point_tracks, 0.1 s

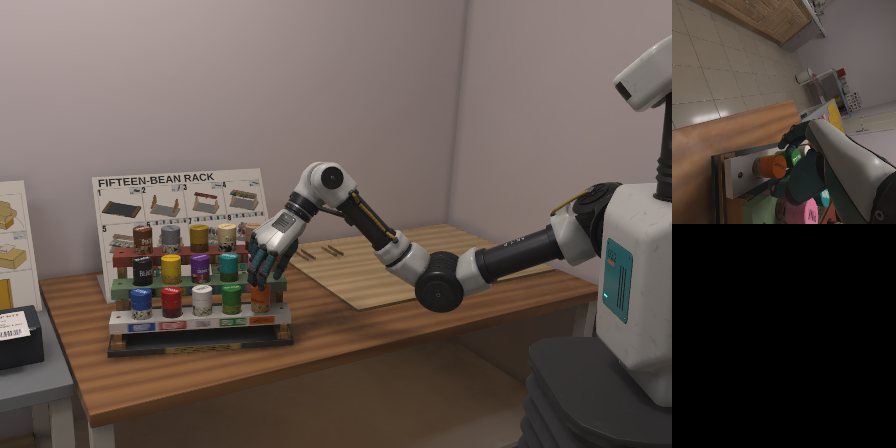R -135 109 1290, -31 85 43, -53 23 -82, 44, tips 15 17 124, 24 77 125, 6 77 125, -10 41 63, -22 39 58. Base. Camera 612, 4 -96 -28
0: (284.1, 226.8, 1.238)
1: (277.1, 272.7, 1.316)
2: (257.5, 282.2, 1.263)
3: (0.015, 0.017, 0.124)
4: (0.024, 0.077, 0.125)
5: (0.006, 0.077, 0.125)
6: (-0.010, 0.041, 0.063)
7: (-0.022, 0.039, 0.058)
base: (0.000, 0.000, 0.000)

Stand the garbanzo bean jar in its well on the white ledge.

0: (309.9, 223.3, 1.226)
1: (306.2, 267.5, 1.317)
2: (277.5, 281.9, 1.237)
3: (0.015, 0.000, 0.124)
4: (0.024, 0.095, 0.125)
5: (0.006, 0.095, 0.125)
6: (-0.010, 0.041, 0.064)
7: (-0.021, 0.040, 0.059)
